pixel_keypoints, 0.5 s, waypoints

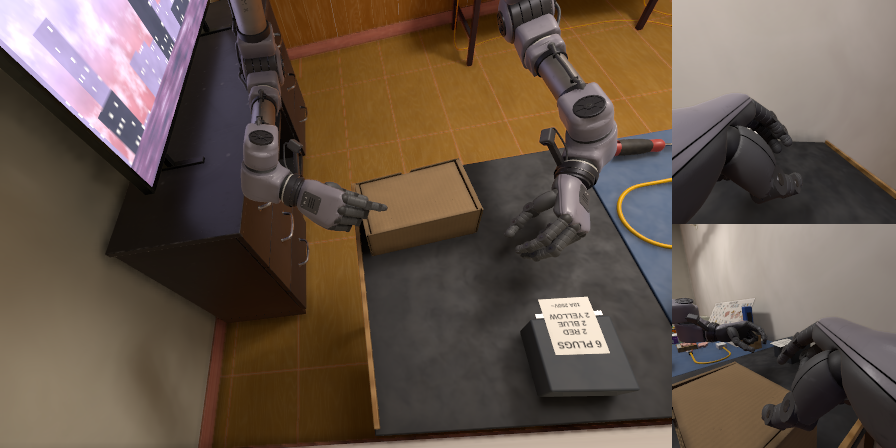R 67 -37 680, 87 12 47, 39 39 -83, 34, tips 15 13 124, 24 81 126, 5 44 74, -11 40 66, -27 37 59. L 323 29 608, -66 63 41, -4 -57 82, 35, tips 15 -22 124, 23 -71 125, 5 -72 125, -11 -40 66, -27 -37 59. Base. Camera 700, -20 -51 -83

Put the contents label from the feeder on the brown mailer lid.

R487447486532473491546469502t499506500i499490500m500500500r500500500l500500499 L769494507706565476718579483t500498501i500503500m500503500r500500500l500500501 B500500500
